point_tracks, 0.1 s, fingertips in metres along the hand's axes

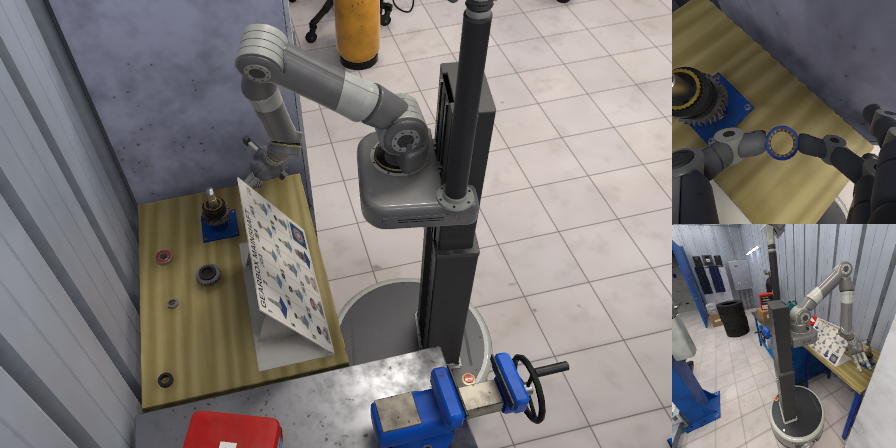R -249 -140 1967, -40 30 86, 59 -64 50, 28, tips 0 -28 158, 30 94 176, 0 23 160, -30 106 172. Base. Camera 1513, -6 -65 -76
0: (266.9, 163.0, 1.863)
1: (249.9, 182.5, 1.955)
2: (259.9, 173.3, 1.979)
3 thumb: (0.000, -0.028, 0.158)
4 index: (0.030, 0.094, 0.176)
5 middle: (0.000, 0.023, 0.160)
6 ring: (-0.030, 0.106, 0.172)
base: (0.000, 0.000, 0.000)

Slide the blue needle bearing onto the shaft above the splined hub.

0: (260.5, 160.4, 1.847)
1: (243.8, 181.3, 1.936)
2: (249.5, 174.2, 1.954)
3 thumb: (0.000, -0.023, 0.156)
5 middle: (0.000, 0.014, 0.156)
6 ring: (-0.030, 0.108, 0.170)
